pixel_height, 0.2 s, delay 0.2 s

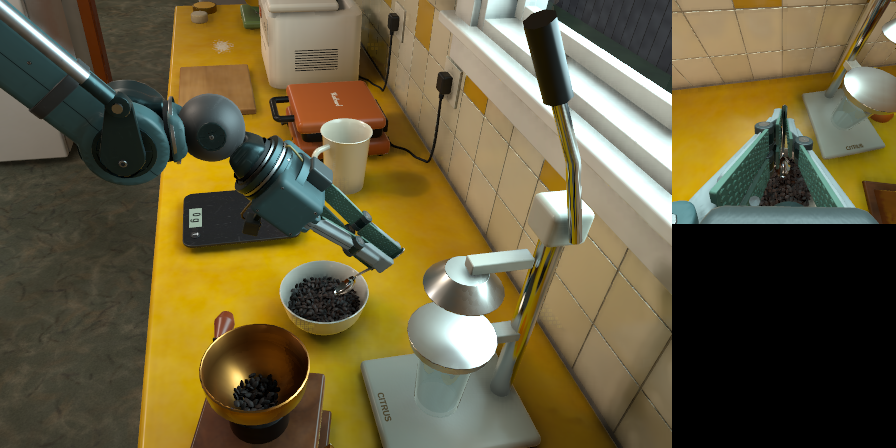R 79 545 627, 74 67 0, 0 0 -100, 7. Camera 682, 2 61 79, 100 -3 0

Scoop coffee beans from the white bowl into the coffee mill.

R366271104500500500493
